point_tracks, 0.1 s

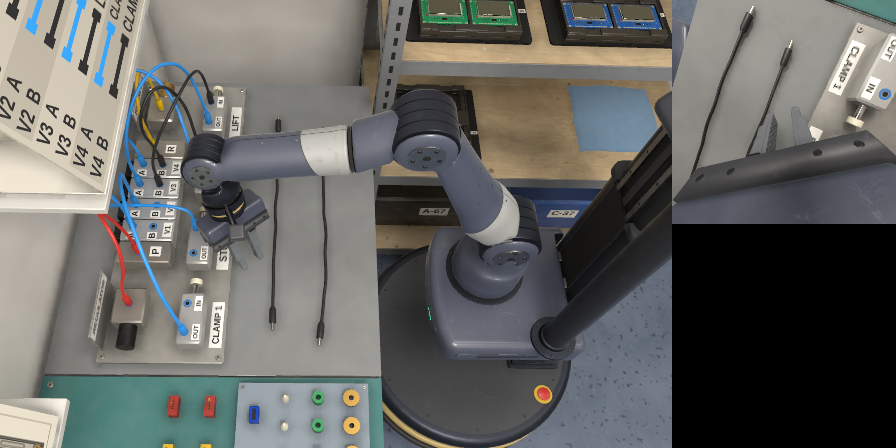R -155 60 1114, 20 70 68, -77 54 -33, 23. Base. Camera 1073, 4 -48 -88
0: (227.2, 208.5, 1.032)
1: (258.5, 249.7, 1.121)
2: (238.9, 263.2, 1.107)
base: (0.000, 0.000, 0.000)

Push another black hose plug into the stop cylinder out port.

0: (235.6, 216.2, 1.040)
1: (266.0, 265.3, 1.113)
2: (244.0, 275.5, 1.102)
